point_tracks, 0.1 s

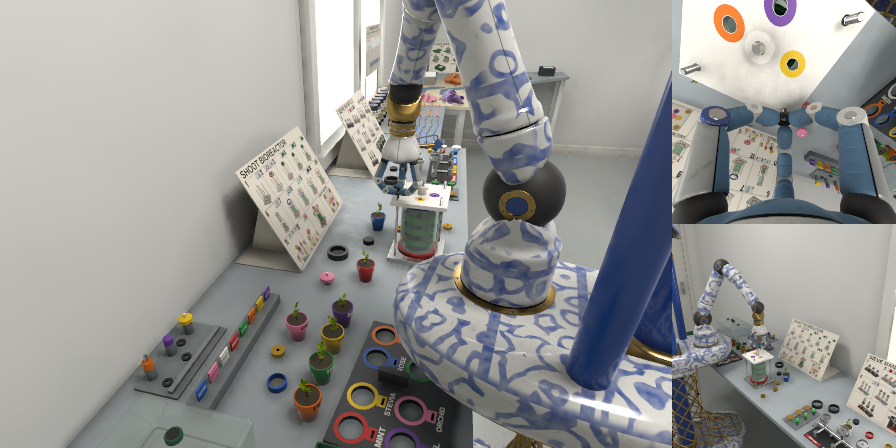R 153 -76 973, 2 87 49, -31 47 -83, 13, tips 0 -14 132, 12 8 132, -12 8 132. Base. Camera 602, -2 -88 -48
0: (400.3, 144.8, 0.915)
1: (398.6, 189.5, 0.987)
2: (396.1, 194.9, 0.960)
3: (0.000, -0.014, 0.132)
4: (0.012, 0.008, 0.132)
5: (-0.012, 0.008, 0.132)
base: (0.000, 0.000, 0.000)

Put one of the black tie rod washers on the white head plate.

0: (400.3, 145.5, 0.916)
1: (398.0, 191.2, 0.983)
2: (396.5, 194.5, 0.966)
3: (0.000, -0.012, 0.131)
4: (0.007, 0.006, 0.129)
5: (-0.006, 0.006, 0.128)
